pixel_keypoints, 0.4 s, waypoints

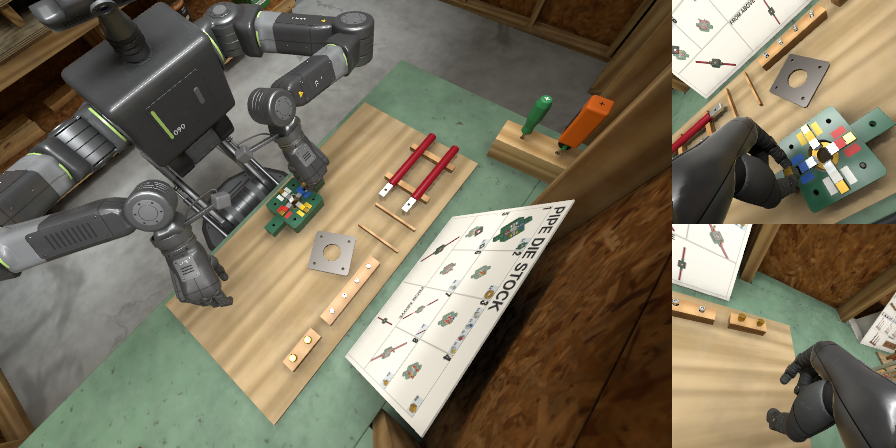R -224 130 641, 11 40 91, 34 85 -41, 20, tips 15 22 124, 15 71 125, 7 43 74, -10 40 66, -21 39 60. L -77 -101 783, -12 23 97, -76 -65 6, 2, tips 15 -34 124, 16 -56 125, 6 -45 63, -10 -43 56, -22 -41 51. Base. Camera 742, -10 -40 -91

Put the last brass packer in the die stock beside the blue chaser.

R360571500388578502392610498t500499500i499500500m499500499r500500499l500500500 L470412508466439506470444507t501489496i502510497m500500500r500500500l501501501 B500500500
